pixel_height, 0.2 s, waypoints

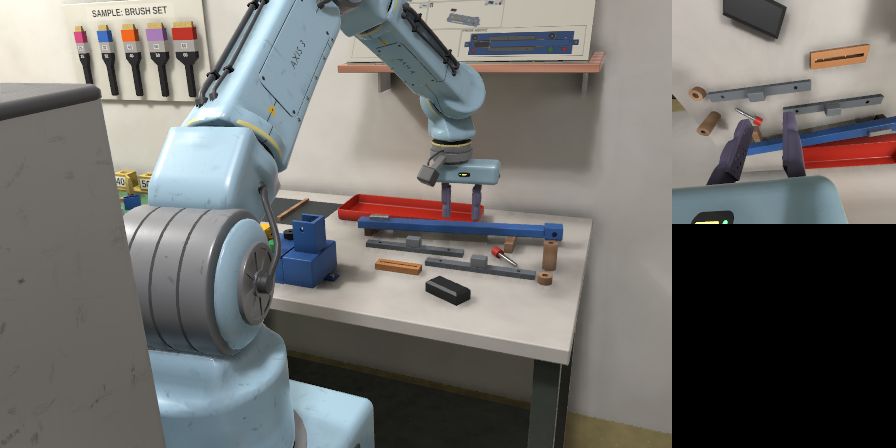R 176 343 952, 0 100 0, -94 0 34, 36. Base. Camera 454, -2 35 94, 100 5 0

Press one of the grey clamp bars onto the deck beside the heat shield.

R464228077500509500500 B500500500
